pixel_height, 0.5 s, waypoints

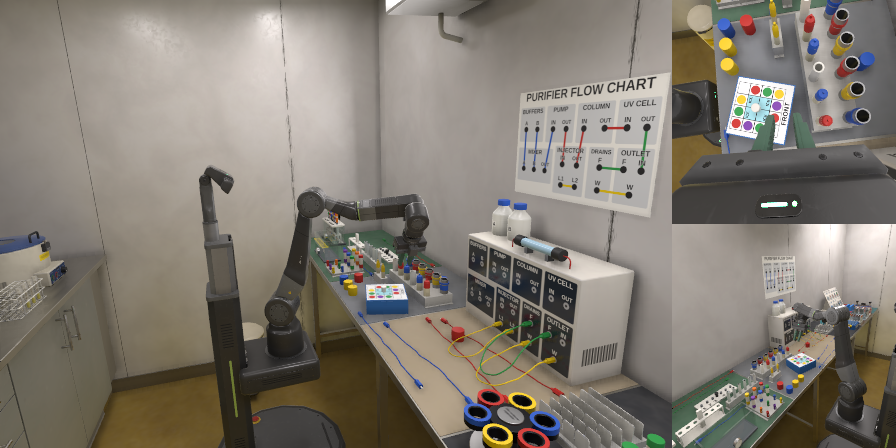R 238 494 1418, -11 87 49, 98 0 21, 26. Base. Camera 683, -1 23 97, 100 4 0

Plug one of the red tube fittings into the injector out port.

R404260188 B500465500
